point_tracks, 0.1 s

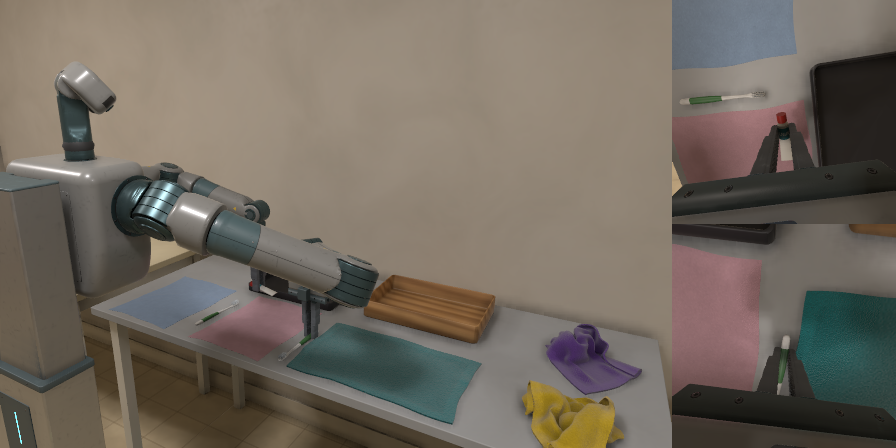R -74 324 1438, -1 96 29, 85 16 -50, 14. L -261 209 1635, -1 96 28, 49 -24 84, 19. Base. Camera 1532, 1 -96 -28
0: (309.9, 295.0, 1.404)
1: (305.4, 330.3, 1.447)
2: (314.9, 333.4, 1.429)
10: (256.7, 251.4, 1.601)
11: (261.5, 282.9, 1.651)
12: (254.3, 286.9, 1.619)
base: (0.000, 0.000, 0.000)

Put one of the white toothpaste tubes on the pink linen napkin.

0: (309.8, 295.1, 1.404)
1: (305.8, 330.5, 1.446)
2: (314.5, 333.4, 1.430)
10: (259.3, 254.3, 1.572)
11: (264.0, 286.4, 1.621)
12: (257.1, 290.3, 1.590)
